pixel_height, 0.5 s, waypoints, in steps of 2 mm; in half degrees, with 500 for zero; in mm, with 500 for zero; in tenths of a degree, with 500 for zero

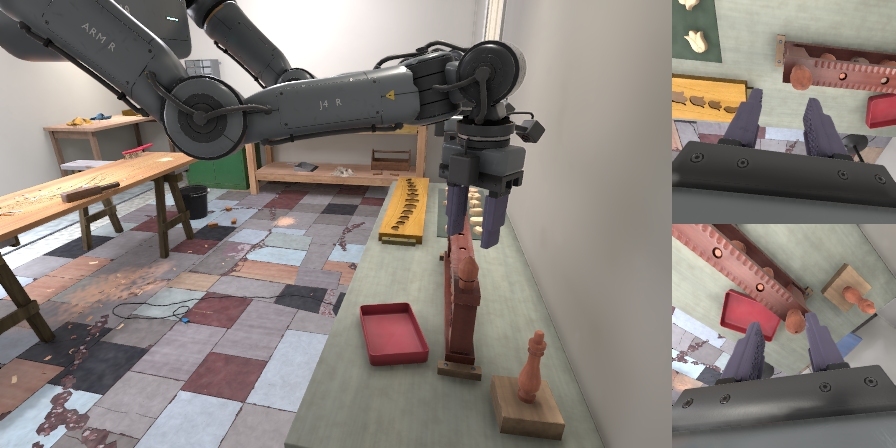R 186 224 503, 0 100 0, 60 0 -80, 46. L 245 222 806, 0 100 0, -33 0 -95, 46. Base. Camera 1123, -1 38 92, 100 3 0

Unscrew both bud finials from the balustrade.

R471231449500500500500 L453172450500500500500 B502517471
